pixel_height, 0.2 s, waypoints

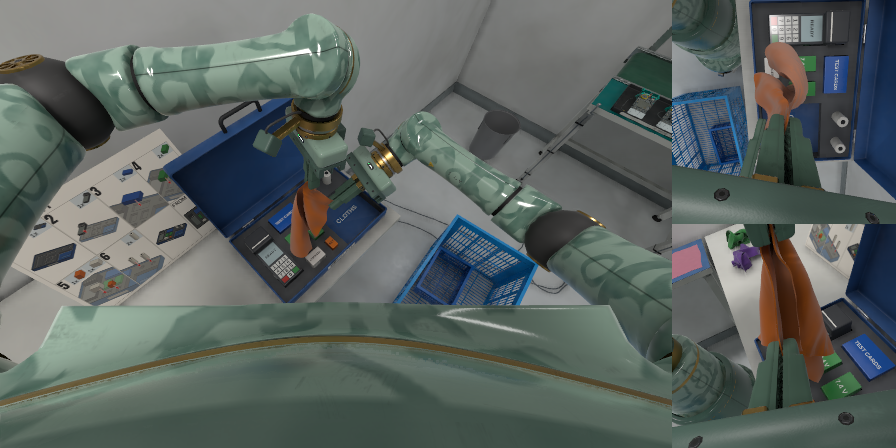R -4 481 297, -77 49 -40, -46 -1 89, 2. L -43 393 290, -12 99 -7, -51 -1 86, 3. Base. Head 0 63. Camera 741, 0 89 45, 100 0 0

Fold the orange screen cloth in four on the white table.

R335199266501500497498 L311179349501500497503 B500500500
